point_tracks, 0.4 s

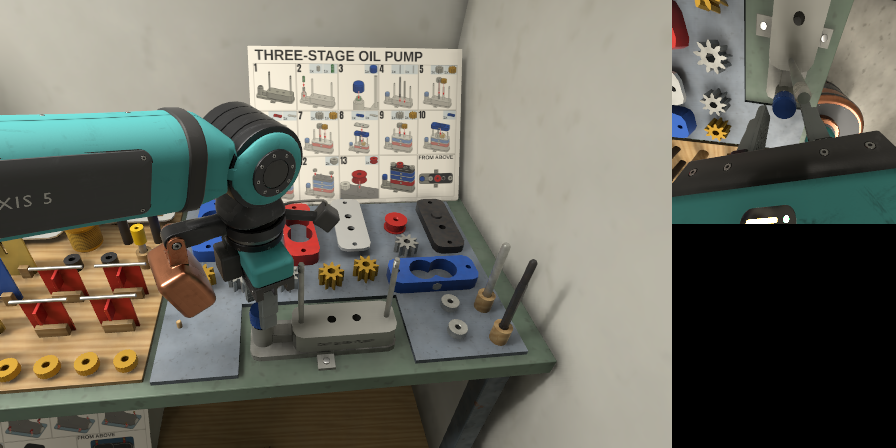R -98 106 563, -5 78 63, 50 56 -66, 40. Camera 512, 5 -78 -63
0: (253.8, 233.9, 0.488)
1: (251.0, 288.9, 0.583)
2: (268.8, 320.8, 0.543)

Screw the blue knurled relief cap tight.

0: (254.4, 234.4, 0.488)
1: (258.5, 292.5, 0.579)
2: (261.6, 316.8, 0.548)
